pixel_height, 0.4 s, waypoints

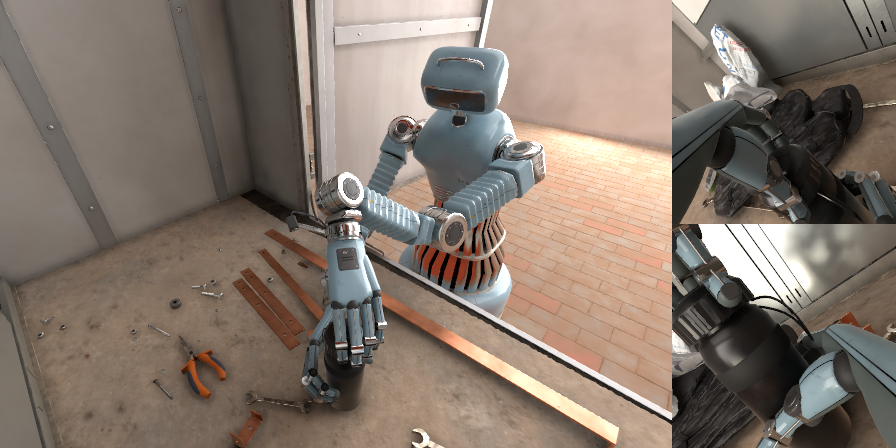R 17 599 363, 70 24 -67, -69 0 -72, 84, tips 16 36 127, 25 136 127, 7 137 127, -11 139 123, -28 138 106. L 6 480 370, 0 100 1, -14 -1 99, 68, tips 17 -50 129, 25 -134 128, 6 -135 127, -11 -128 122, -28 -132 106. Camera 668, -1 56 83, 100 1 0

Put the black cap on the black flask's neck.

R348374069500500500493t500506501i500494501m500497500r500493500l500495500 L343332187500500500485t501487500i499513501m500509500r500502500l500500500
